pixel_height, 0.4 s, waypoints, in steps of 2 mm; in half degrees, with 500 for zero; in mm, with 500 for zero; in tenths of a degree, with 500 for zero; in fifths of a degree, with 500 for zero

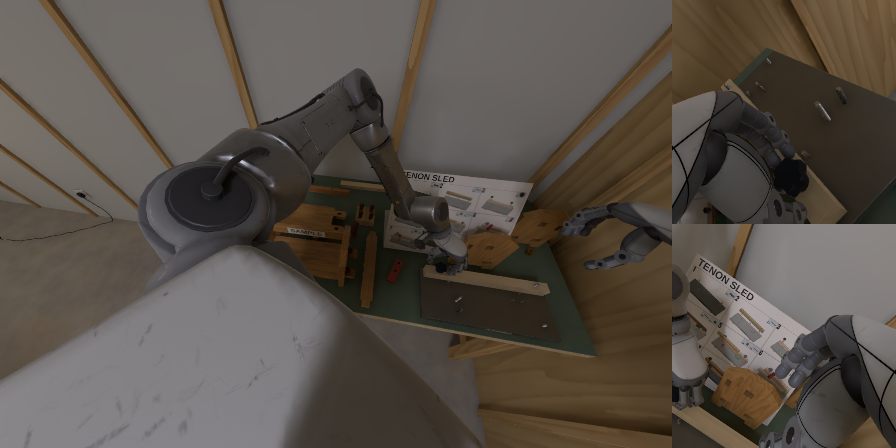R 478 380 223, -9 99 6, 9 -5 99, 55, tips 13 15 134, 25 87 135, 6 87 136, -12 87 131. L 340 669 321, -1 100 -1, -91 -1 42, 43, tips 14 -21 134, 26 -81 136, 7 -81 135, -11 -43 71. Base. Head 50 54. Camera 1580, 0 81 59, 100 0 0

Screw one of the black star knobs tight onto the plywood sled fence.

R582246600500500500501t500500500i500500500m500500500r500500500 L441265456501399499499t500500500i500500500m500500500r500500500 B500500500
